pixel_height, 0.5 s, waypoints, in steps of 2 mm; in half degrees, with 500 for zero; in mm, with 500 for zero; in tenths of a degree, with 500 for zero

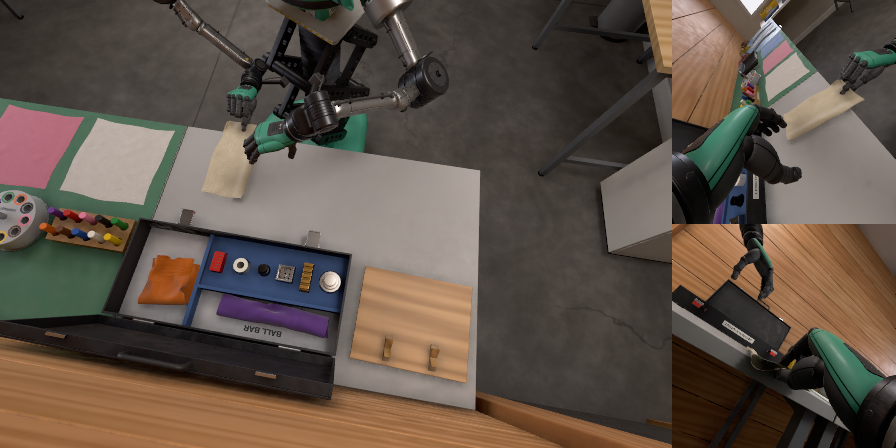R -269 876 639, -14 46 -88, -7 -89 -45, 0, tips 16 40 125, 18 53 126, 6 44 66, -9 40 59, -21 40 53. L -142 727 458, -10 100 1, 99 10 -10, 69, tips 15 -5 125, 21 -89 126, 4 -89 125, -13 -90 122, -28 -92 108. Base. Camera 1687, 1 94 35, 100 -1 0

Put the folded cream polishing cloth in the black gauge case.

R241122416511501499500t500516494i501485494m500501497r499501498l500502498 L273151480500500500501t500500500i500500500m500500500r500500500l500500501 B500500500
